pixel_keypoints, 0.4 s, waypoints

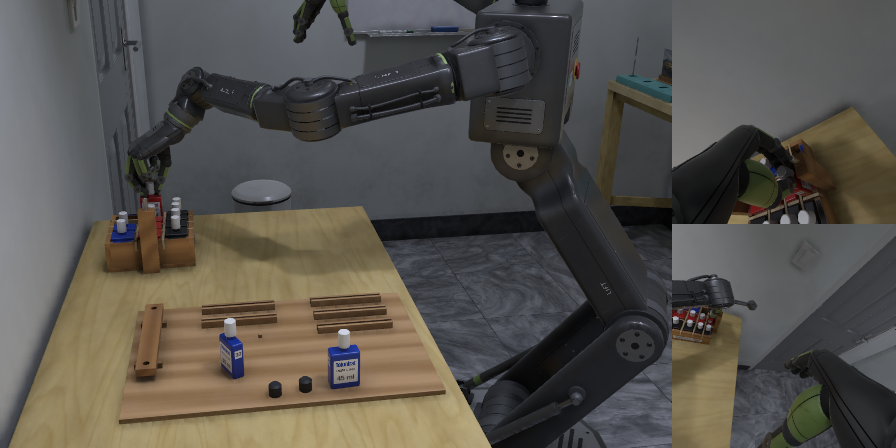R -23 -380 1557, 0 93 37, -93 -13 33, 96, tips 15 -12 123, 21 106 124, 4 106 125, -13 107 122, -28 104 102. L -365 -73 1504, -2 93 38, 95 -10 31, 8, tips 15 -37 124, 24 -59 125, 6 -60 124, -10 -43 55, -22 -42 50. Base. Camera 611, 0 -93 -37

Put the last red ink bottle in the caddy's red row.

R487137500t500500500 L312364502321451501311452503t501490497i499504499m500505498r500500500l501500500 B500500500
